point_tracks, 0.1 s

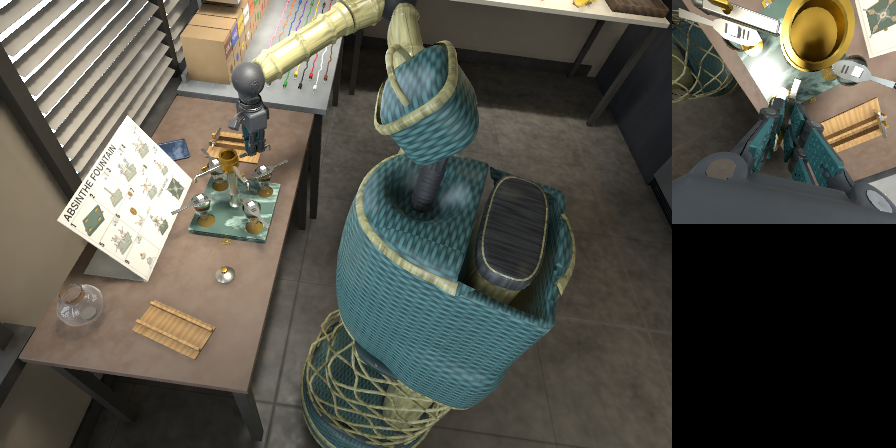R -249 -237 1269, -8 62 78, -62 -65 45, 11. Base. Camera 1869, 7 -62 -78
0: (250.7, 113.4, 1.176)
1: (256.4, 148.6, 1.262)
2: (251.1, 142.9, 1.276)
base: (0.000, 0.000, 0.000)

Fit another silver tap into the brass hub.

0: (249.6, 113.9, 1.175)
1: (254.5, 148.1, 1.264)
2: (251.0, 144.4, 1.273)
